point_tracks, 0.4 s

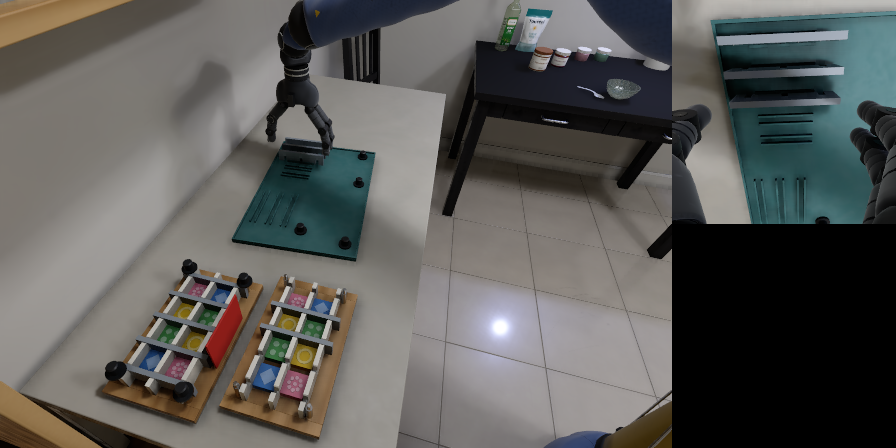R -102 -232 1004, -3 72 69, 96 22 -18, 143, tips 0 -84 176, 15 82 178, -15 82 178. Base. Camera 623, 3 -71 -70
0: (296.7, 98.4, 0.921)
1: (271.3, 134.8, 1.019)
2: (326.5, 145.0, 0.989)
3: (0.000, -0.084, 0.176)
4: (0.015, 0.082, 0.178)
5: (-0.015, 0.082, 0.178)
base: (0.000, 0.000, 0.000)

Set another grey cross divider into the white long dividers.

0: (296.7, 102.4, 0.928)
1: (271.5, 138.1, 1.026)
2: (326.3, 148.4, 0.996)
3: (0.000, -0.083, 0.176)
